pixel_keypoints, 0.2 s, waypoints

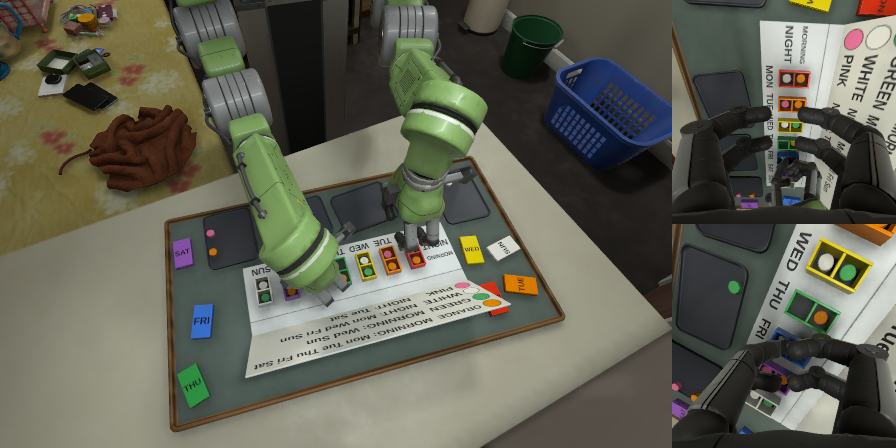R -39 89 666, 2 24 97, 67 71 -19, 0, tips 0 4 145, 18 11 108, -18 11 109, -18 -11 109. L 119 5 618, -1 48 88, 27 84 -46, 25, tips 18 21 130, 18 -20 131, -18 -20 131, -18 20 130. Base. Camera 666, 0 -49 -87

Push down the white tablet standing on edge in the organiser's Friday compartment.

R470555509471560509480574507t500488504i500500500m500500500r500500500 L580445500571521498561485502t500500500i500500500m500500500r500500500 B500500500
